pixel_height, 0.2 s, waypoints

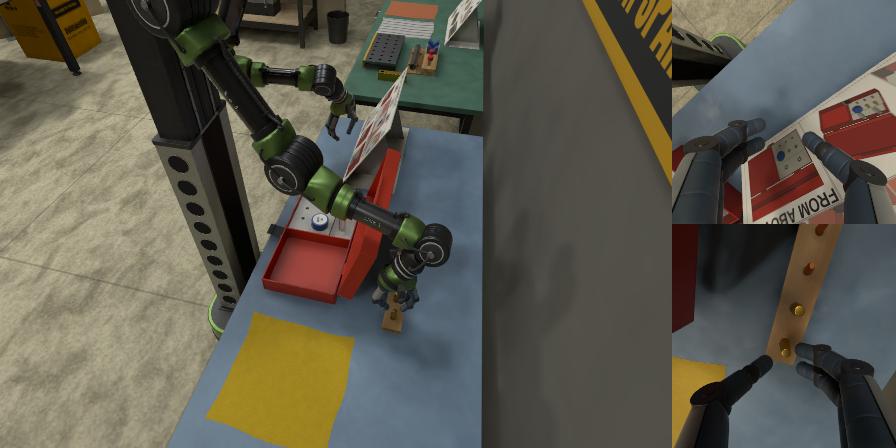R 146 866 518, 5 100 0, 99 -5 12, 24, tips 0 -21 145, 12 20 147, -12 20 147. L 21 828 1211, 0 100 0, 84 0 54, 40, tips 0 29 145, 12 -28 147, -12 -28 147. Base. Camera 947, 0 74 68, 100 0 0

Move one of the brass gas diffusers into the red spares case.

R393304077500500500501t500499500i500501500m500501500 L341132118500500500501t500500500i500500500m500500500 B500500500
